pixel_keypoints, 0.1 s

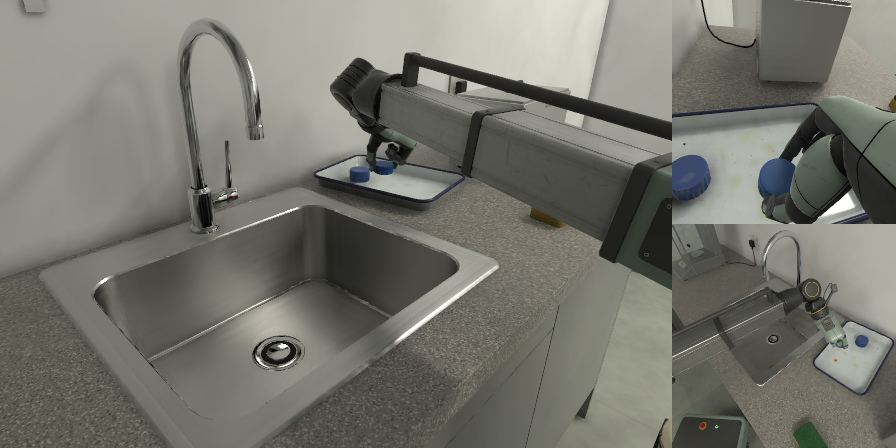R 104 -127 961, -15 66 74, 94 -14 32, 22, tips 15 20 124, 16 70 126, 6 44 63, -10 42 56. Camera 1274, -1 -91 -42

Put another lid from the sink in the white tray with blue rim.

R562354559544421555554420549t501514497i502485497m500500500r500500500
